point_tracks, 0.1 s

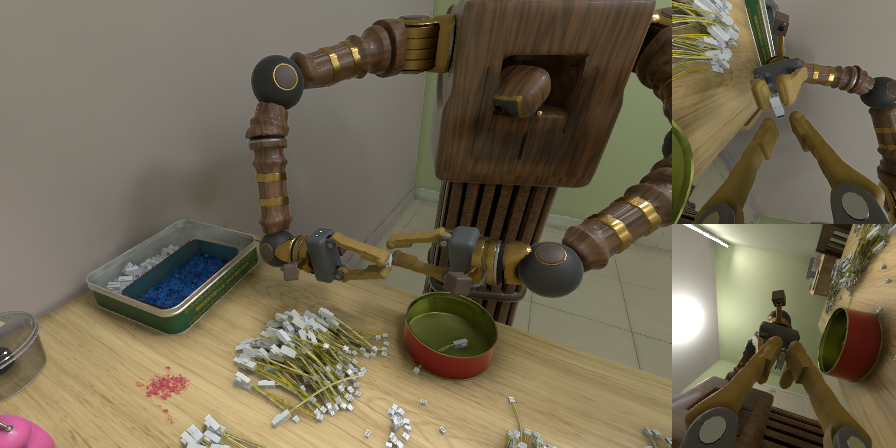R 69 63 535, 85 8 -52, 20 86 46, 8. L 102 43 556, -84 -8 54, -23 -84 -48, 16. Camera 1204, -1 -87 -50
0: (316.5, 253.3, 0.598)
1: (378.1, 255.9, 0.529)
2: (380.5, 270.2, 0.542)
10: (475.5, 259.1, 0.492)
11: (395.8, 240.2, 0.548)
12: (399.0, 258.0, 0.565)

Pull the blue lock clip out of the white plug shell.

0: (316.4, 253.3, 0.598)
1: (378.1, 256.8, 0.530)
2: (380.3, 269.5, 0.541)
10: (473.2, 261.6, 0.488)
11: (393.1, 242.4, 0.544)
12: (396.4, 260.3, 0.561)
